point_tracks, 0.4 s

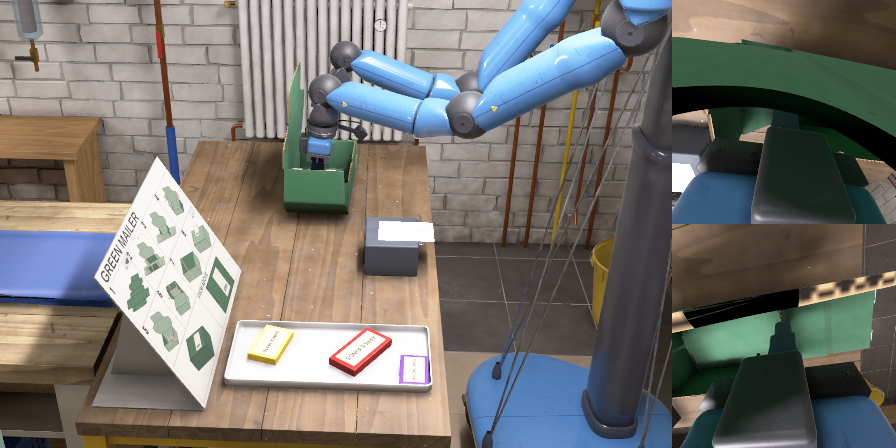R -41 -220 2195, -29 81 50, 8 -51 86, 0. L -45 -95 1993, -10 86 51, 10 -50 86, 0. Base. Camera 1008, 0 -86 -51
0: (332.4, 93.9, 2.135)
1: (318.5, 137.8, 2.187)
2: (319.2, 134.5, 2.204)
10: (320.4, 133.9, 1.933)
11: (315.9, 179.4, 2.002)
12: (314.9, 183.4, 1.985)
base: (0.000, 0.000, 0.000)

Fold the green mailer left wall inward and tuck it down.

0: (331.5, 91.5, 2.129)
1: (320.7, 136.4, 2.182)
2: (321.5, 133.1, 2.199)
10: (319.8, 136.0, 1.936)
11: (315.3, 181.3, 2.006)
12: (314.3, 185.4, 1.988)
base: (0.000, 0.000, -0.001)
